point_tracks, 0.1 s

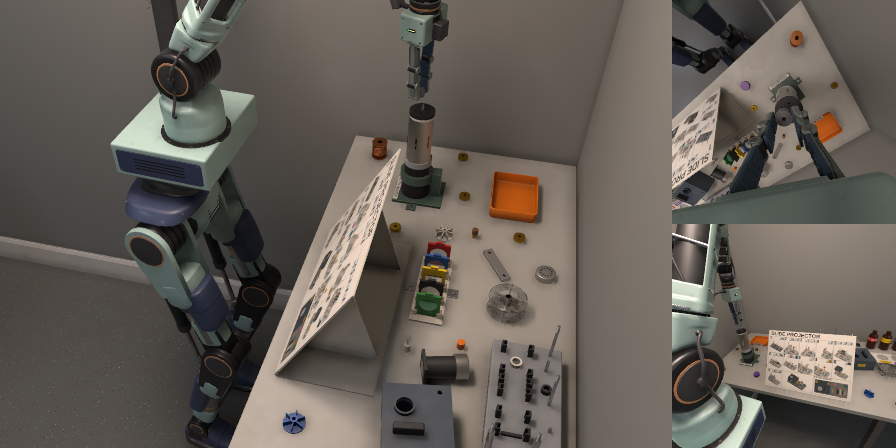R 183 -304 1555, 1 74 67, 59 -55 59, 28. Base. Camera 1109, 0 -75 -66
0: (421.6, 35.2, 1.475)
1: (412.3, 90.0, 1.541)
2: (423.5, 80.7, 1.569)
base: (0.000, 0.000, 0.000)

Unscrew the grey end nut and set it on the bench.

0: (400.0, 34.0, 1.469)
1: (393.0, 85.7, 1.545)
2: (401.0, 83.2, 1.553)
